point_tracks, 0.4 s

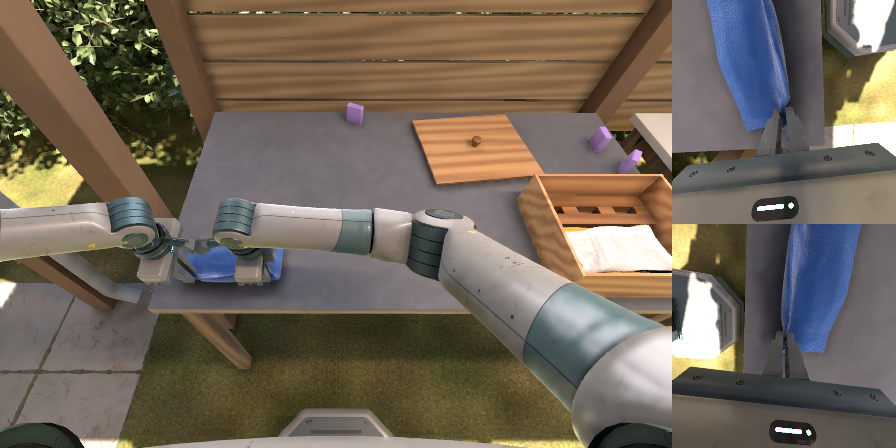R -169 123 794, 0 48 88, 0 -88 48, 5. L -352 122 795, 0 48 88, 0 88 -48, 10. Base. Head 0 54. Camera 754, 0 -58 -81
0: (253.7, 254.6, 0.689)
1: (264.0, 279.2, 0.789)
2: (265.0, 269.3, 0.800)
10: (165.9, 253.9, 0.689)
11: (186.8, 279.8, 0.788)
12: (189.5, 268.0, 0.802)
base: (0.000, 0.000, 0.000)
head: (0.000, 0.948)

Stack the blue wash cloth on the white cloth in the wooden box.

0: (258.1, 233.6, 0.637)
1: (268.5, 262.0, 0.738)
2: (269.4, 253.8, 0.747)
10: (162.4, 232.3, 0.637)
11: (185.5, 262.3, 0.735)
12: (188.0, 252.0, 0.748)
head: (-0.002, 0.949)
